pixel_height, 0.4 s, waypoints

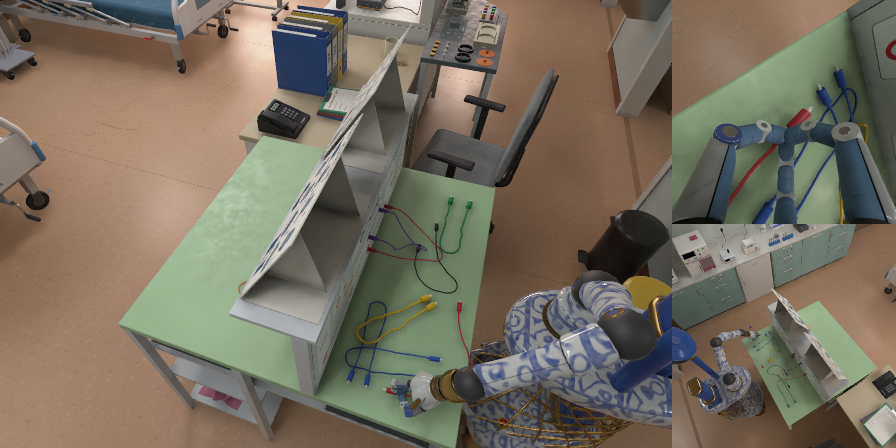R 170 1156 399, -52 83 19, -10 -28 95, 0, tips 0 -5 134, 7 5 130, -6 7 135. Base. Camera 1185, 0 75 66, 100 0 0

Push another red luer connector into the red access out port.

R393397009499500499500t500512491i492495493m516488486 B500500500
